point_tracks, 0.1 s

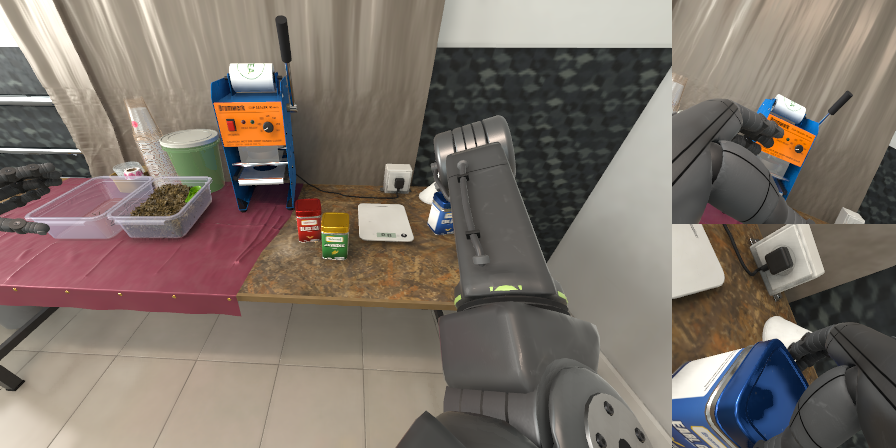R 354 -80 808, 36 72 59, -16 -58 80, 76, tips 12 -4 104, 20 84 105, 5 85 106, -8 36 47, -18 35 43. L -376 -34 332, 86 -15 49, 40 79 -45, 81, tips 13 10 103, 18 -89 104, 3 -89 105, -11 -90 102, -24 -88 86. Camera 512, 0 -82 -57
0: (444.4, 164.5, 0.737)
1: (456.8, 205.4, 0.770)
2: (441.0, 190.0, 0.846)
3: (0.012, -0.004, 0.104)
4: (0.020, 0.084, 0.105)
5: (0.005, 0.085, 0.106)
6: (-0.008, 0.036, 0.047)
7: (-0.018, 0.035, 0.043)
10: (-120.2, 208.3, 0.273)
11: (36.6, 228.3, 0.309)
12: (45.4, 169.2, 0.355)
13: (0.013, 0.010, 0.103)
14: (0.018, -0.089, 0.104)
15: (0.003, -0.089, 0.105)
16: (-0.011, -0.090, 0.102)
17: (-0.024, -0.088, 0.086)

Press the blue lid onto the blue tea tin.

0: (444.4, 164.3, 0.737)
1: (455.4, 203.9, 0.776)
2: (442.1, 191.0, 0.840)
3: (0.015, 0.042, 0.098)
4: (0.018, 0.058, 0.106)
5: (0.005, 0.063, 0.105)
6: (-0.008, 0.035, 0.048)
7: (-0.018, 0.034, 0.043)
10: (-119.9, 208.5, 0.273)
11: (36.8, 228.3, 0.309)
12: (45.5, 169.2, 0.355)
